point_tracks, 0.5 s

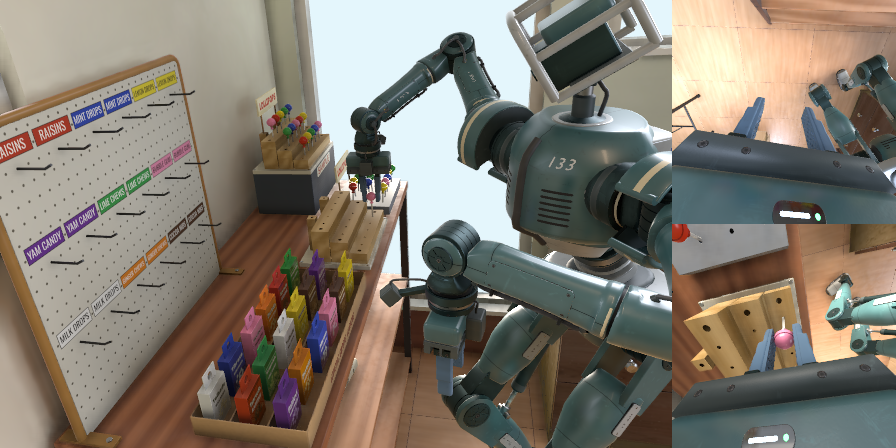R 95 -73 1465, 10 89 44, 97 2 -25, 24. L 169 218 803, 9 89 44, 42 -43 80, 53. Base. Camera 686, -9 -89 -44
0: (367.1, 153.1, 1.413)
1: (362.3, 195.6, 1.471)
2: (378.6, 195.6, 1.459)
10: (450.2, 303.4, 0.751)
11: (456.1, 355.6, 0.832)
12: (443.4, 387.7, 0.774)
base: (0.000, 0.000, 0.000)

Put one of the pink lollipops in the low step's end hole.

0: (367.4, 157.7, 1.418)
1: (363.1, 199.8, 1.476)
2: (378.3, 199.8, 1.465)
